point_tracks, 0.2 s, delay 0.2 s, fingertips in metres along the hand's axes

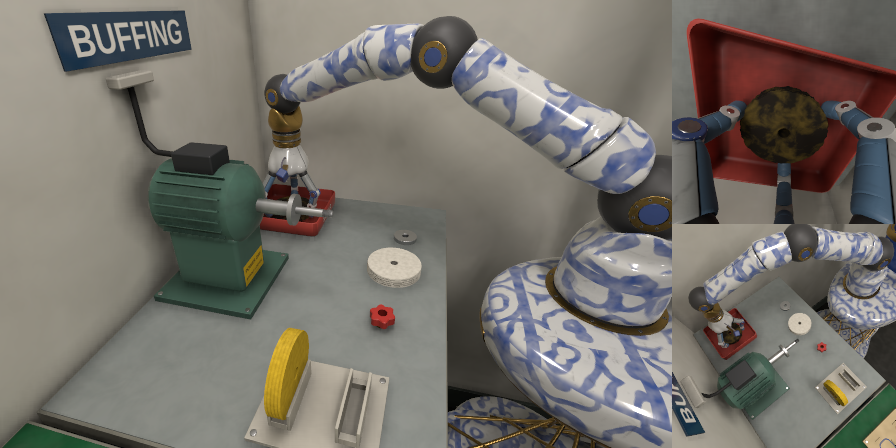R -103 -43 864, 1 86 51, -86 -26 45, 92, tips 0 -54 146, 47 27 146, -47 27 146. Base. Camera 427, 0 -86 -51
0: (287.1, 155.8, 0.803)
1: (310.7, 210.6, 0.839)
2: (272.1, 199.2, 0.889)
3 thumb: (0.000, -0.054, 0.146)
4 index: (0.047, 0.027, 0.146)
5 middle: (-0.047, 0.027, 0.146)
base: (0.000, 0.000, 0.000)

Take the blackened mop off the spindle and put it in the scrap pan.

0: (287.5, 158.9, 0.806)
1: (308.2, 212.6, 0.846)
2: (274.7, 202.4, 0.889)
3 thumb: (0.000, -0.049, 0.146)
4 index: (0.039, 0.024, 0.146)
5 middle: (-0.038, 0.023, 0.146)
